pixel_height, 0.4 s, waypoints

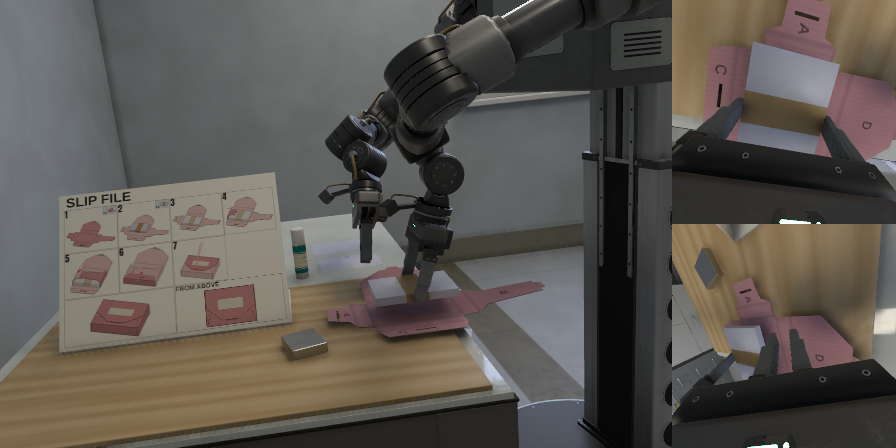R 27 344 1148, -9 86 -51, -11 50 86, 17. L 106 368 1024, -31 95 -3, -8 0 100, 104. Base. Camera 432, -2 23 97, 99 10 0

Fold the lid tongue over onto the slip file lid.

R381246079467494486500 L411283059500499500492 B500500500
